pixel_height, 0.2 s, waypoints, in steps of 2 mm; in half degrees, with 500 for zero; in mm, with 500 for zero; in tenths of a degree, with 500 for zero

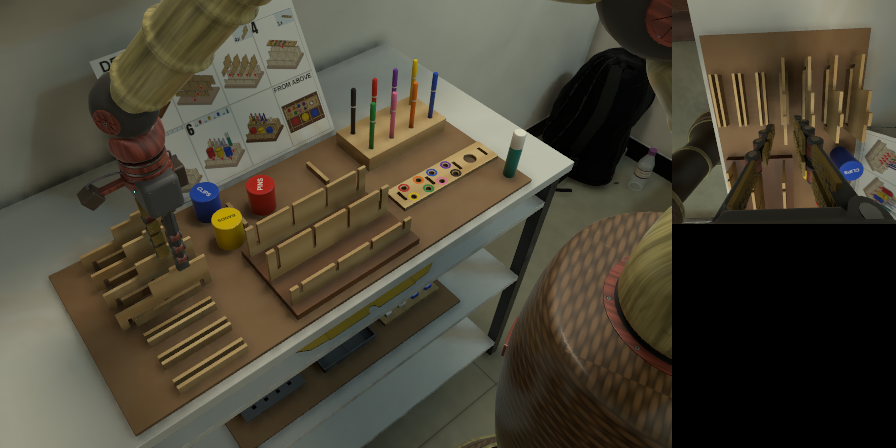R -259 701 589, 0 100 0, -61 0 79, 30. Base. Camera 1604, -1 74 68, 100 1 0

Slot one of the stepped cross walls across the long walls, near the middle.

R171251451500500501500 B500500500
